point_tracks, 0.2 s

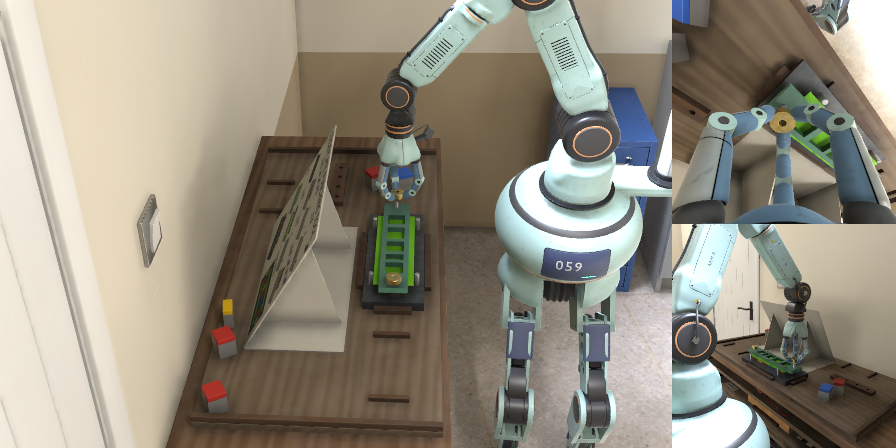R 138 -71 1980, 2 83 56, 17 55 -82, 23, tips 0 -20 146, 16 9 146, -17 9 145. Base. Camera 1165, -3 -83 -56
0: (397.8, 143.8, 1.913)
1: (394.7, 186.2, 1.998)
2: (399.1, 196.0, 1.963)
3: (0.000, -0.020, 0.146)
4: (0.016, 0.009, 0.146)
5: (-0.017, 0.009, 0.145)
base: (0.000, 0.000, 0.000)

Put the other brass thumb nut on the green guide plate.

0: (397.0, 146.3, 1.912)
1: (395.2, 189.6, 1.993)
2: (398.1, 196.2, 1.970)
3: (0.000, -0.004, 0.138)
4: (0.000, -0.003, 0.136)
5: (-0.001, -0.003, 0.135)
